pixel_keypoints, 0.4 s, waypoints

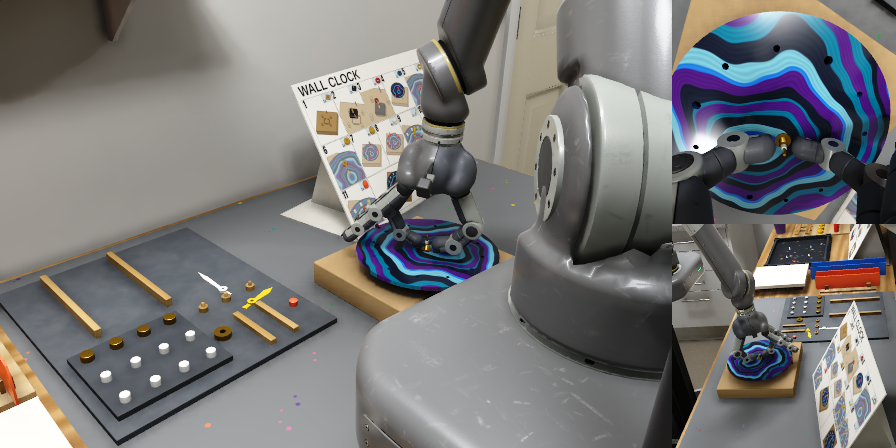R 140 35 962, -5 88 47, -92 -22 32, 14, tips 0 -20 158, 30 117 164, 0 17 161, -30 117 164. Base. Camera 529, -1 -90 -44

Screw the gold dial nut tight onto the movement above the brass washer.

R589404479594518478565508482t500494500i500507494m500506500r500507494 B500500500
